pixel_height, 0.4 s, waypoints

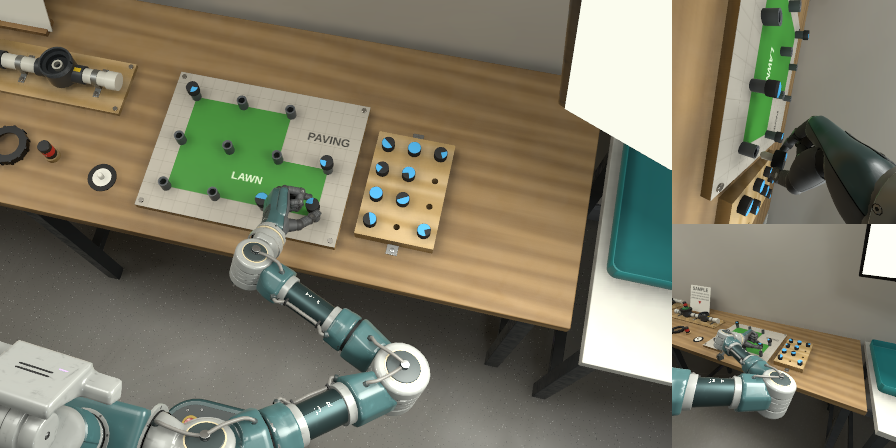R -139 1396 537, 74 58 34, -42 0 91, 13, tips 15 28 124, 15 65 125, 6 45 62, -10 43 56, -22 42 51. Base. Camera 1489, -6 94 33, 100 6 0

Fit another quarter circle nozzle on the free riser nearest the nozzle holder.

R309205090500500500487t501505498i501494498m500500502r500500501l501499501 B500500500
